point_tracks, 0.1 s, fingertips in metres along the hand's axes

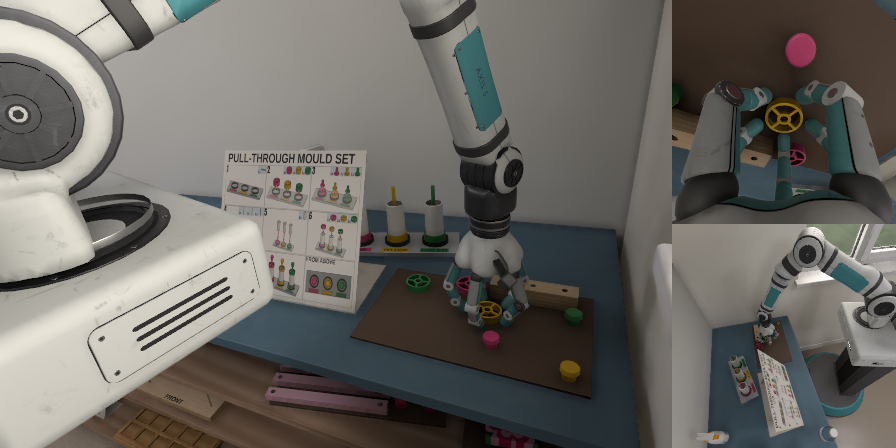R 259 143 732, 13 90 43, -53 -30 79, 57, tips 0 -36 147, 34 -11 146, 22 30 146, -21 29 146, -34 -11 146. Base. Camera 495, -13 -90 -42
0: (488.0, 245.6, 0.681)
1: (505.5, 317.6, 0.702)
2: (469.0, 297.1, 0.762)
3 thumb: (0.000, -0.036, 0.147)
4 index: (0.034, -0.011, 0.146)
5 middle: (0.022, 0.030, 0.146)
6 ring: (-0.021, 0.029, 0.146)
7 little: (-0.034, -0.011, 0.146)
base: (0.000, 0.000, 0.000)

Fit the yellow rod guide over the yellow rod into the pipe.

0: (488.1, 245.7, 0.681)
1: (502.4, 315.9, 0.706)
2: (471.7, 298.7, 0.758)
3 thumb: (0.000, -0.030, 0.146)
4 index: (0.027, -0.009, 0.146)
5 middle: (0.017, 0.023, 0.146)
6 ring: (-0.018, 0.025, 0.146)
7 little: (-0.031, -0.010, 0.146)
